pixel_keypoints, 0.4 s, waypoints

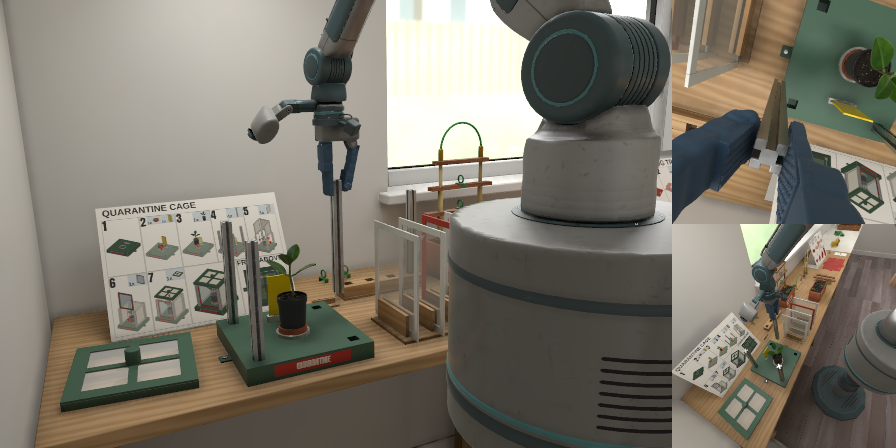R -10 -72 1156, 3 97 22, -92 11 -38, 19. Base. Camera 477, -3 -98 -21

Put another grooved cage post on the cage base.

R506377372512474371502475376 B500500500
